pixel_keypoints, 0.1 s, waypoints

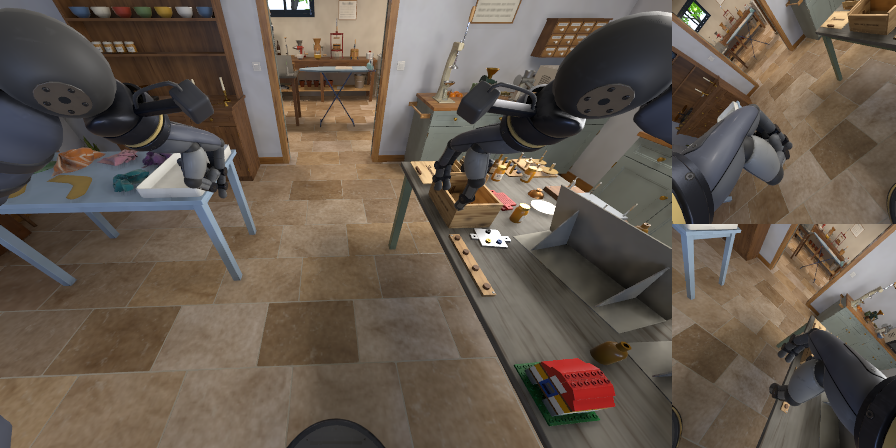R 205 -56 396, 0 73 68, -14 -67 73, 43, tips 15 18 124, 24 76 126, 6 76 126, -10 40 66, -22 39 60. L -203 -56 393, 0 73 69, -15 68 -72, 0, tips 21 -44 80, 17 -48 125, 6 -44 74, -10 -40 66, -22 -39 60. Base. Head 0 43. Camera 713, 0 -73 -68

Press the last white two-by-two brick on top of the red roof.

R642346511621466513604438503t500500500i500499500l500500500 L354345511381457503388444512t500499501i499500500m500500501r500500500l500500500 B522500500 E501500
